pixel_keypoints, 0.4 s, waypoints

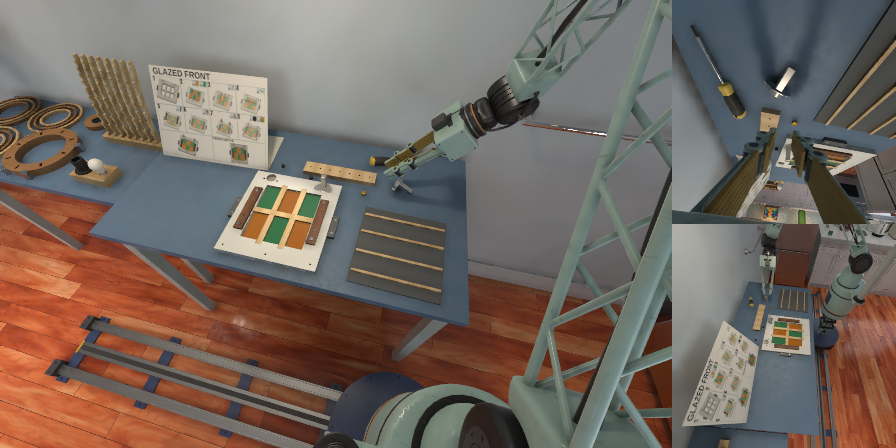R 179 -177 856, -67 32 67, -16 82 -56, 32. Base. Camera 1582, 0 -57 -82

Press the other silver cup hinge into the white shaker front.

R611409503577410508570425512 B500500500
